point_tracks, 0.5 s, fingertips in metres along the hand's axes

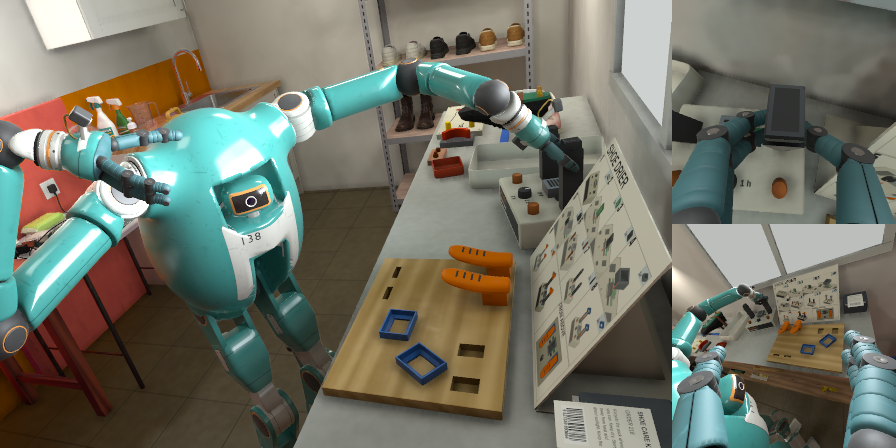R -267 -97 770, 97 9 23, 10 71 -70, 126, tips 0 -75 146, 12 74 147, -12 74 147. L 514 -134 1072, 80 56 22, -9 47 -88, 24, tips 0 21 144, 12 -20 146, -12 -20 146. Base. Camera 644, -20 -88 -44
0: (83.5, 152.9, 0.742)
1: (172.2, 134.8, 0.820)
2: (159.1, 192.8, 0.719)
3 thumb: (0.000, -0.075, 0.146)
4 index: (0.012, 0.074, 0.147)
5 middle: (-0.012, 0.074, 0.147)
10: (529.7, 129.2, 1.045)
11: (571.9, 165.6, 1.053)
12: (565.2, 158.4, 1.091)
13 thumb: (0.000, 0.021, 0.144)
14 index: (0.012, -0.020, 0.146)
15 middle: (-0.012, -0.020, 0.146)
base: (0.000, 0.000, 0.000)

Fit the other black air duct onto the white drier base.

0: (84.5, 152.4, 0.742)
1: (173.2, 134.5, 0.820)
2: (160.2, 192.5, 0.719)
10: (530.3, 143.7, 1.060)
11: (570.3, 178.5, 1.075)
12: (566.0, 173.4, 1.100)
13 thumb: (0.000, -0.004, 0.132)
14 index: (0.012, 0.002, 0.138)
15 middle: (-0.012, 0.002, 0.138)
